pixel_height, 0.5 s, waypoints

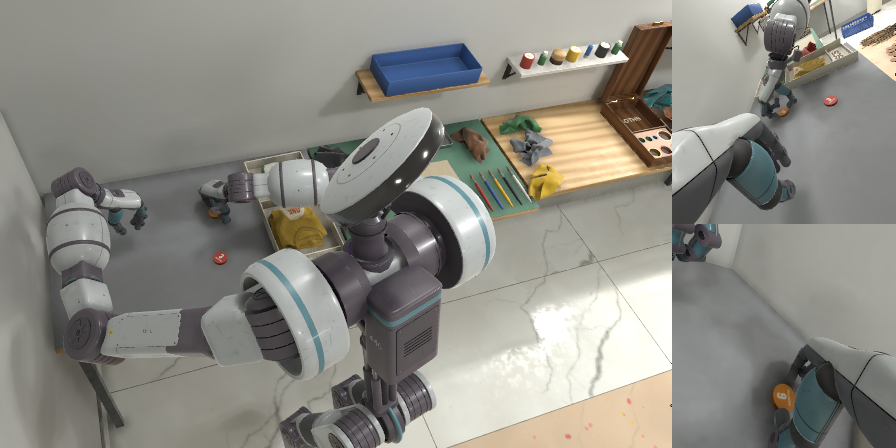R -241 1522 1210, -3 100 2, -67 -3 74, 29, tips 24 24 133, 25 92 136, 8 55 93. L -469 1423 1055, -4 100 -4, -74 -6 -67, 22, tips 21 -37 153, 30 -79 155, 6 -79 154. Base. Camera 1531, 8 78 61, 99 -10 0

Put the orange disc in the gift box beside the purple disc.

R214213000500500500501t501500501i499500499m500500500 L128226107500500500501t500500500i500500500m500500500 B500500500
